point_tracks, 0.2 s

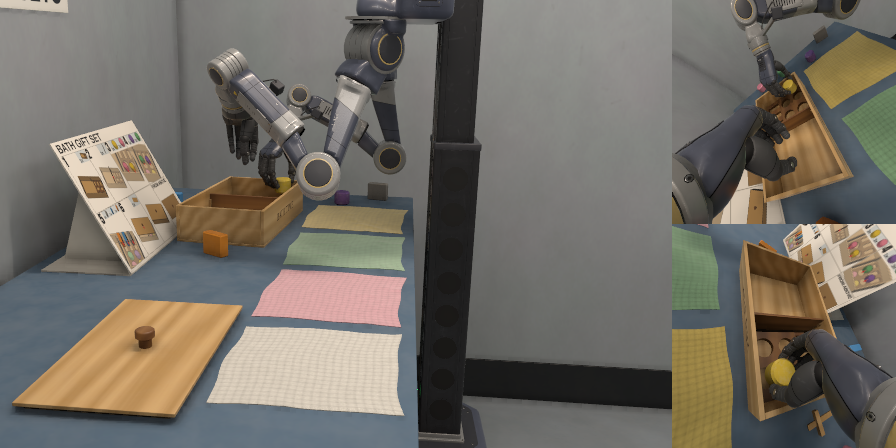R -145 -117 1919, 14 95 29, -72 30 -63, 39, tips 15 19 124, 21 73 125, 3 74 125, -12 67 121, -27 69 110. L -207 -157 1646, -2 97 26, -10 25 -96, 30, tips 15 -24 124, 21 -69 125, 4 -69 125, -12 -70 121, -27 -72 109. Base. Camera 475, 2 -97 -26
0: (274.6, 137.2, 1.885)
1: (290.1, 177.5, 1.938)
2: (273.6, 183.1, 1.901)
3: (0.015, 0.019, 0.124)
4: (0.021, 0.073, 0.125)
5: (0.003, 0.074, 0.125)
6: (-0.012, 0.067, 0.121)
7: (-0.027, 0.069, 0.110)
10: (246.1, 104.5, 1.616)
11: (244.4, 157.9, 1.622)
12: (249.0, 154.5, 1.670)
13: (0.015, -0.024, 0.124)
14: (0.021, -0.069, 0.125)
15: (0.004, -0.069, 0.125)
16: (-0.012, -0.070, 0.121)
17: (-0.027, -0.072, 0.109)
base: (0.000, 0.000, 0.000)

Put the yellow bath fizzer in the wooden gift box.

0: (274.6, 138.1, 1.886)
1: (288.0, 179.0, 1.935)
2: (275.7, 183.2, 1.907)
3: (0.016, 0.036, 0.121)
4: (0.021, 0.063, 0.124)
5: (0.004, 0.068, 0.124)
6: (-0.012, 0.067, 0.122)
7: (-0.027, 0.069, 0.109)
10: (246.0, 104.7, 1.616)
11: (244.3, 158.0, 1.622)
12: (249.0, 154.6, 1.670)
16: (-0.012, -0.069, 0.121)
17: (-0.028, -0.072, 0.109)
